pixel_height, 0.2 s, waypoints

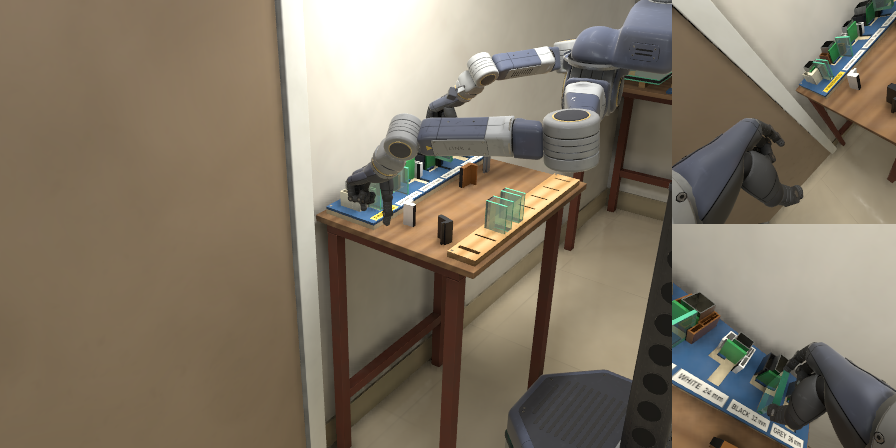R 273 743 1944, 3 100 7, -76 -3 65, 33, tips 15 14 124, 14 79 125, 7 45 63, -10 42 56, -22 42 51. L 58 700 1382, 0 100 0, 56 0 -83, 43, tips 15 -7 125, 15 -86 125, 6 -43 74, -10 -40 66, -21 -39 59. Base. Camera 880, -2 46 89, 100 3 0

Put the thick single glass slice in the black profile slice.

R440136126500500499485t501530493i504471493m500499500r500500500l500500500 L374211180500500500501t500500500i499499501m500500500r500500500l500500499 B500500500
